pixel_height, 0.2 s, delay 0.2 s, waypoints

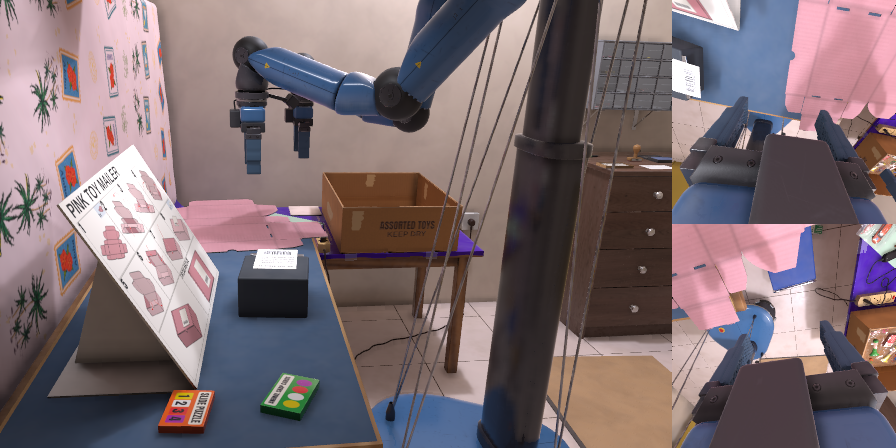R -87 287 1565, 0 100 0, -19 0 98, 94. L -171 253 1204, 0 100 0, -19 0 98, 94. Base. Camera 467, 1 30 95, 100 -3 0

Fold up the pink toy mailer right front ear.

R300149180500500500500 L252162215500500500500 B490446496
